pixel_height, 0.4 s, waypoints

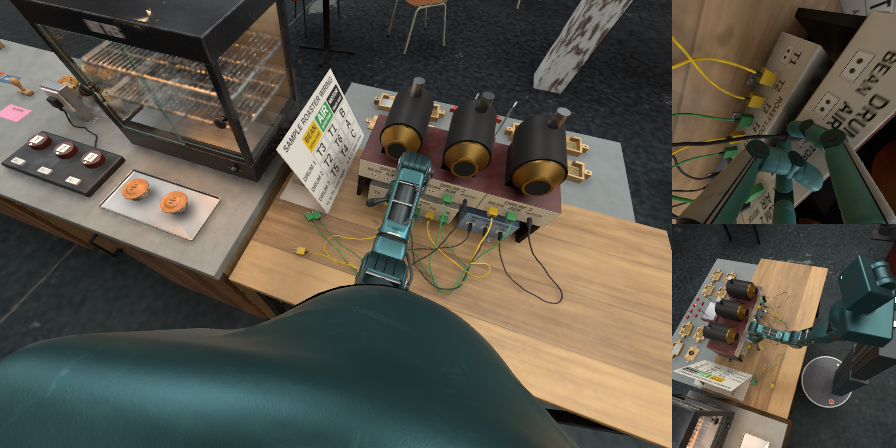R 208 704 514, 23 75 62, 26 -66 71, 21, tips 0 30 105, 12 7 153, -12 7 153. Base. Head 19 60. Camera 852, 0 87 50, 100 0 0

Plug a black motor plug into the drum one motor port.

R402190149500500500485t500500501i485491491m516491490 B500500500
